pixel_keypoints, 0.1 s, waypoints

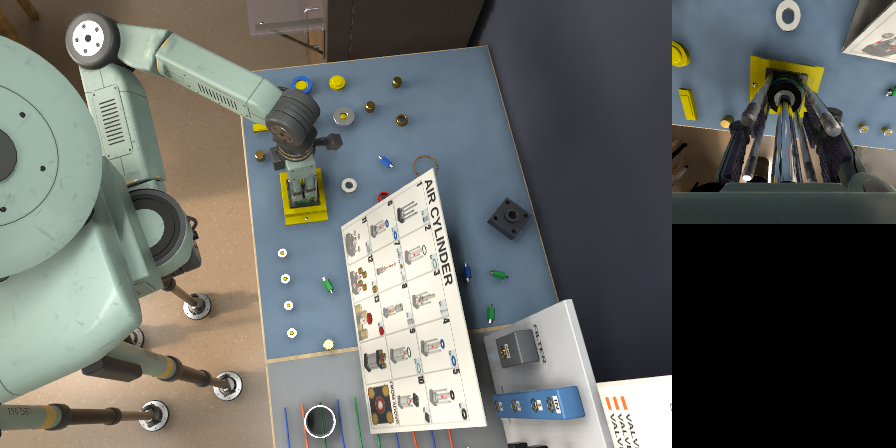R -75 -90 1109, -2 33 94, 28 91 -31, 51. Base. Camera 1938, 2 -33 -95

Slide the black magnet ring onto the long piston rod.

R460394500458409500467458499 B500500500
